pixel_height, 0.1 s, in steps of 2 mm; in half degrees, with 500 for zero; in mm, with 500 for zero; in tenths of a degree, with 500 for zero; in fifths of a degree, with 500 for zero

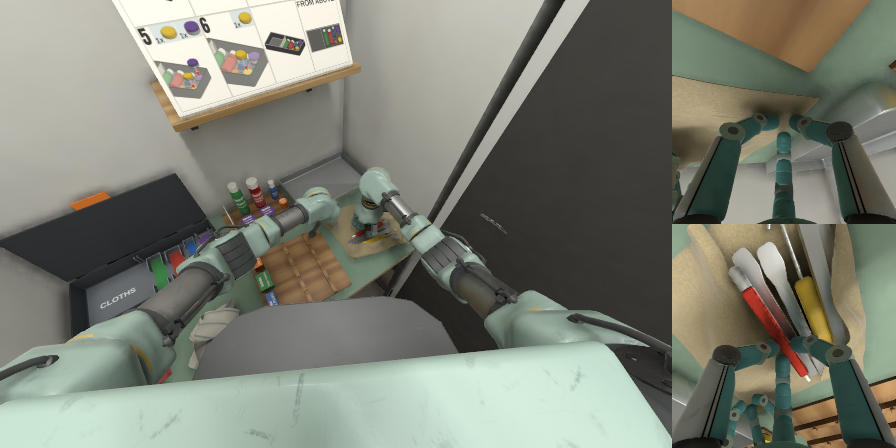R 105 703 470, -2 100 2, -53 1 -85, 12, tips 0 -14 145, 16 8 146, -10 4 144. L -19 713 534, 13 87 47, -99 11 7, 14, tips 0 15 146, 13 -7 147, -13 -7 147. Base. Head -5 55. Camera 1532, 0 82 57, 100 0 0

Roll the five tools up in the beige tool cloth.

R368230414499502499488t500505498i488495494m505499498 L329216408500500501505t500500500i509502502m499500500 B500500500
